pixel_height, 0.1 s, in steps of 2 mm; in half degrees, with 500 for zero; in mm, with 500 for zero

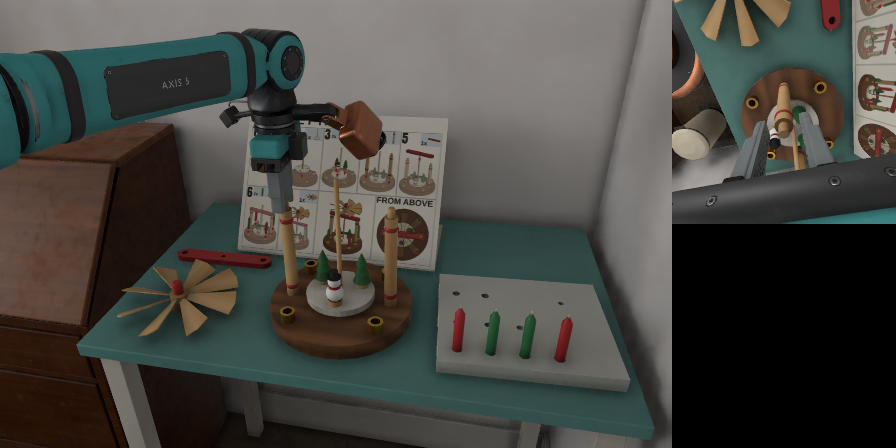R -102 380 784, 0 100 0, 23 0 97, 34. Camera 1394, -2 48 88, 100 4 0

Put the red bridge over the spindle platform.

R268180521
